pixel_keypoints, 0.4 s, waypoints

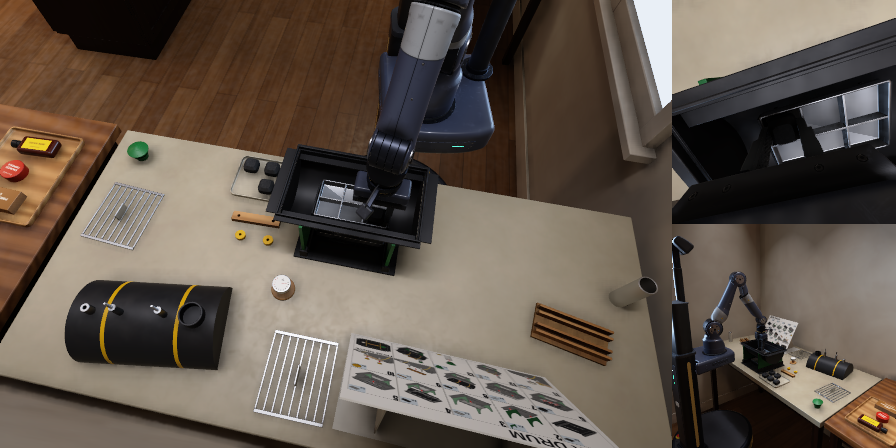R 92 -23 866, -2 47 88, -98 -20 9, 37. Base. Camera 1630, 1 -47 -88

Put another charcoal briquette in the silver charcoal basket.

R547438496556487496524478497 B500500500
